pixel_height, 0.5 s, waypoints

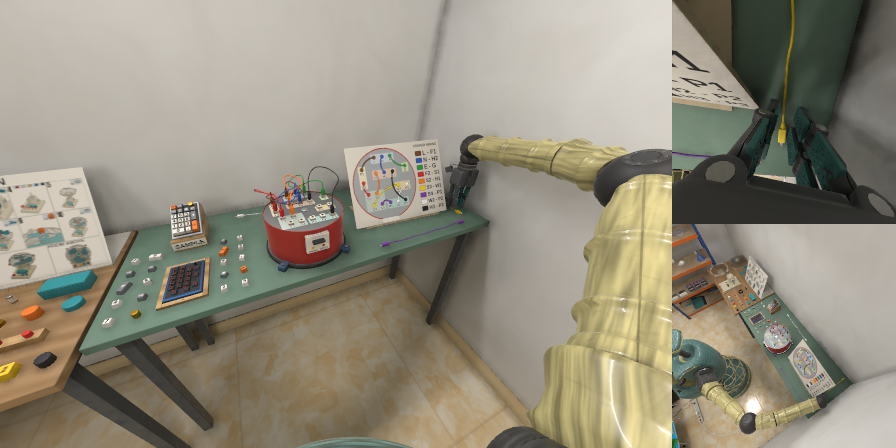R 505 458 838, 0 100 -1, 98 0 21, 21. Base. Head -18 34. Camera 495, 0 56 83, 100 0 0

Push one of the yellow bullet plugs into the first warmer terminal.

R454205022500494500500
